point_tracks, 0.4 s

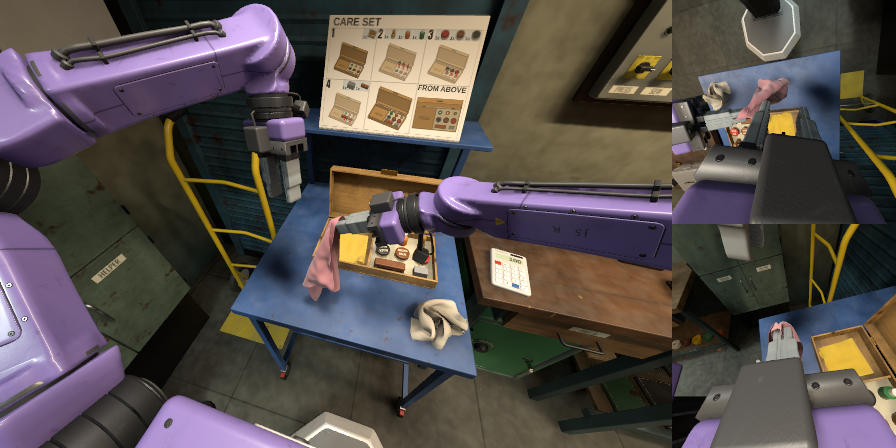R 15 3 456, -83 14 53, 33 -65 68, 2. L -96 -59 412, 4 87 48, -82 -25 52, 39. Base. Camera 1412, 0 -72 -69
0: (401.1, 214.8, 0.392)
1: (341.0, 227.9, 0.448)
2: (344.2, 220.9, 0.463)
10: (271.6, 119.2, 0.355)
11: (272.1, 188.1, 0.428)
12: (294.4, 193.8, 0.397)
base: (0.000, 0.000, 0.000)

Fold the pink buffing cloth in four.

0: (404.9, 200.9, 0.371)
1: (346.6, 224.9, 0.436)
2: (349.4, 217.9, 0.450)
10: (248.4, 123.3, 0.378)
11: (253.8, 192.9, 0.434)
12: (280.1, 191.7, 0.408)
